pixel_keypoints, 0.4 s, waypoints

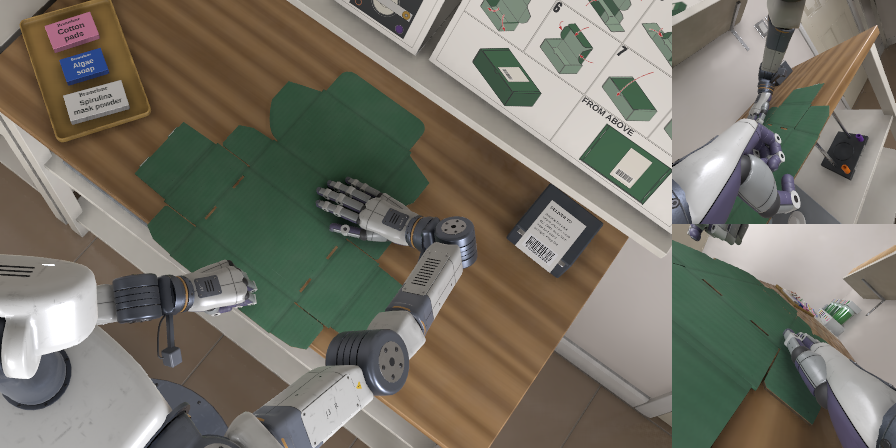R 43 11 1674, -38 13 91, -78 -57 -25, 30, tips 55 104 74, 27 143 97, 4 154 102, -18 145 98, -40 123 86. L -164 137 1544, 23 23 95, -92 37 13, 2, tips 17 -24 106, 20 -38 78, 6 -44 74, -10 -40 66, -21 -39 60. Base. Camera 2385, 7 -34 -94

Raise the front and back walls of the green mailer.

R548496503530518502515502504t501500501i500498502m500494507r499498503l500501499 L382603517402623516410617516t500500501i500501491m500500500r500500500l501500500 B500499500
